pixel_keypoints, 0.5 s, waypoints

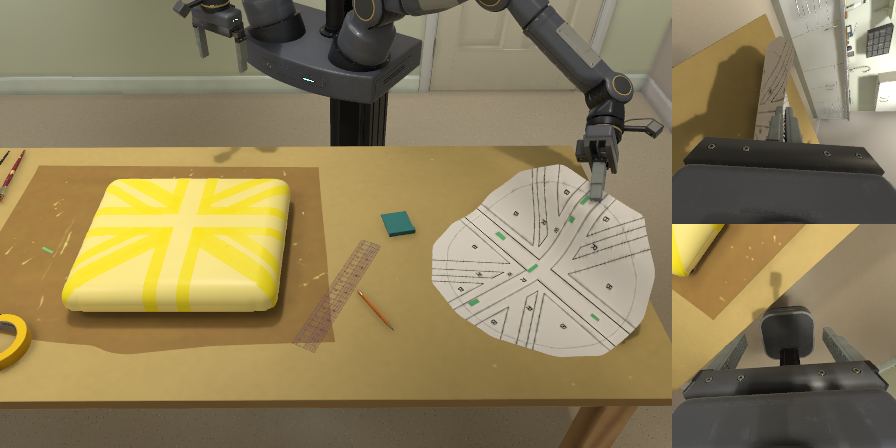R -259 -378 1339, 0 73 68, -82 -39 42, 110. L 489 -54 1100, -25 92 -31, -48 -39 -79, 2. Camera 1626, 0 -73 -68

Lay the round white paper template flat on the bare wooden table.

R379176500408264500367241500 L758425565751501568752506564
